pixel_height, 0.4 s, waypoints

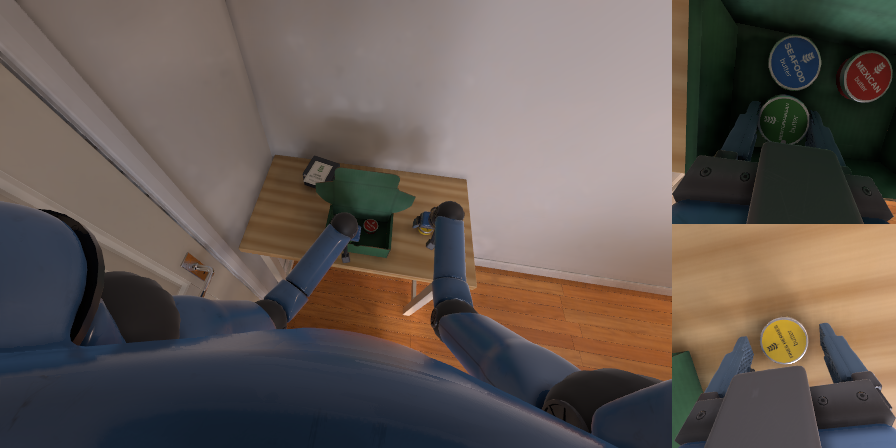R 341 845 465, 6 94 34, 98 0 -18, 80. L 38 843 424, 6 94 33, 98 0 -18, 55. Base. Camera 875, 0 87 49, 100 0 0

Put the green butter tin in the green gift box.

R425227018500500500469 L345236023500500500512 B500500500
